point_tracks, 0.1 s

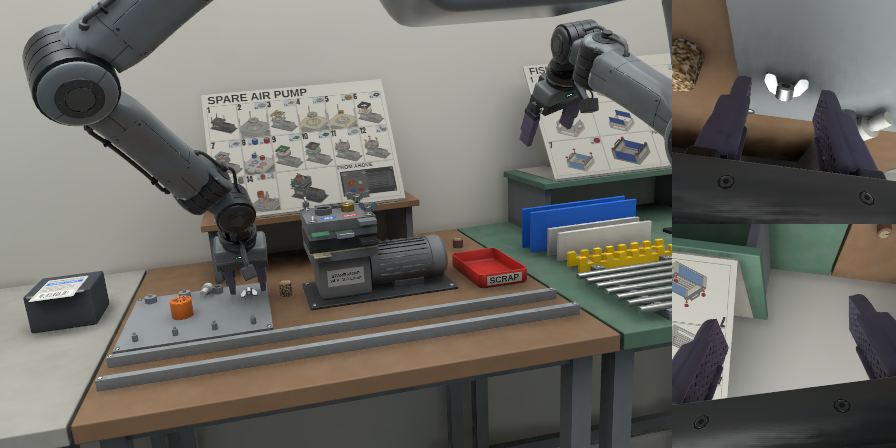R 439 -197 1166, 4 62 78, -89 38 -25, 94. L -177 120 1125, 2 71 70, -99 11 -9, 49. Base. Camera 1268, -9 -97 -24
0: (561.4, 81.3, 1.072)
1: (567.2, 119.3, 1.181)
2: (523.7, 137.9, 1.152)
10: (238.4, 241.9, 1.040)
11: (229.3, 285.0, 1.122)
12: (263.9, 280.8, 1.128)
base: (0.000, 0.000, 0.000)

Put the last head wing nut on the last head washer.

0: (561.4, 81.1, 1.072)
1: (567.2, 119.1, 1.181)
2: (523.7, 137.6, 1.152)
10: (239.2, 246.7, 1.045)
11: (230.1, 289.2, 1.127)
12: (264.6, 285.0, 1.133)
